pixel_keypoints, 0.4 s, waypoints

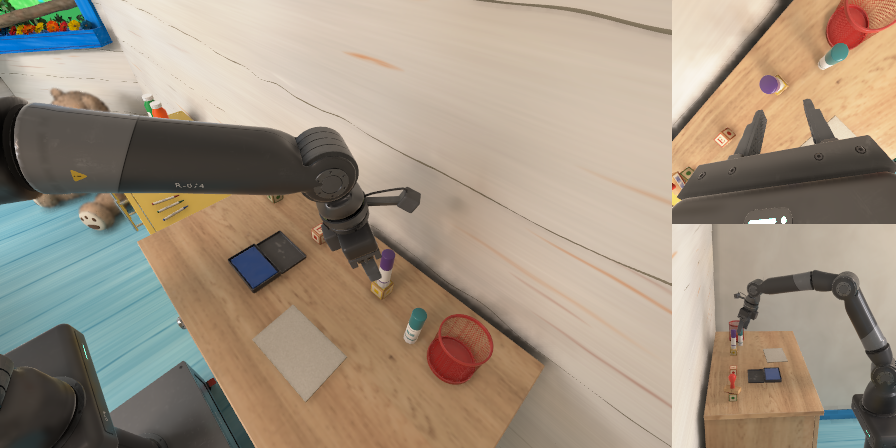R 57 62 529, 32 60 73, 22 71 -67, 54. Camera 569, -1 -69 -73

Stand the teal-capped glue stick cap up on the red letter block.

R538509397546556412550615399
